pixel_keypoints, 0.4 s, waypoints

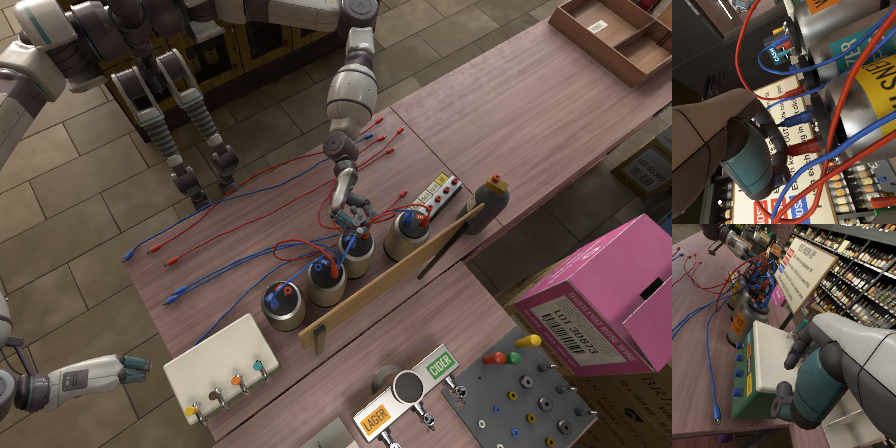R -448 329 840, 19 36 91, 96 -25 -11, 10, tips 24 36 133, 26 80 135, 8 54 93. L 88 16 1007, 70 70 -15, 66 -55 51, 0, tips 22 -48 133, 28 -65 136, 9 -56 79. Base. Camera 1184, 4 -40 -91

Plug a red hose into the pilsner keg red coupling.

R259721501293723501308718500t500500500i500501500m500500500 L500463503535505505529514502t505481490i504520486m500500499
